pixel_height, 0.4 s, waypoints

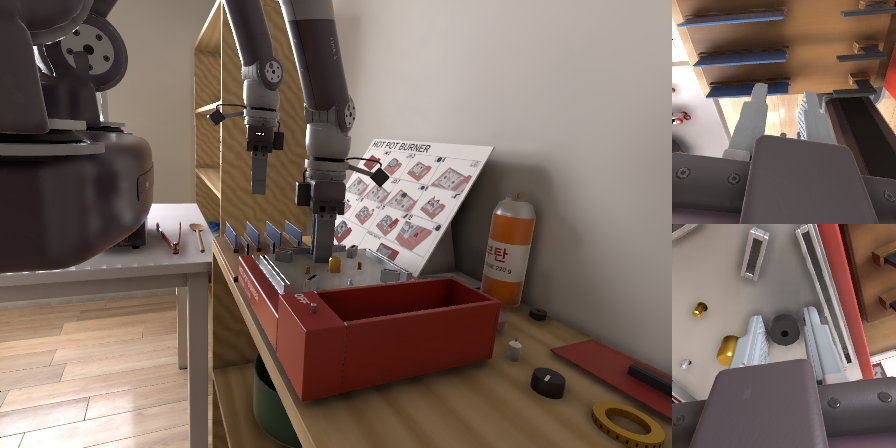R -12 188 626, 0 100 0, -18 0 98, 34. L -152 111 802, -1 100 0, 16 0 -99, 30. Base. Camera 262, 2 22 98, 100 -7 0

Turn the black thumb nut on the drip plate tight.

R320251074501457500496 L258186151500500500500 B500500500
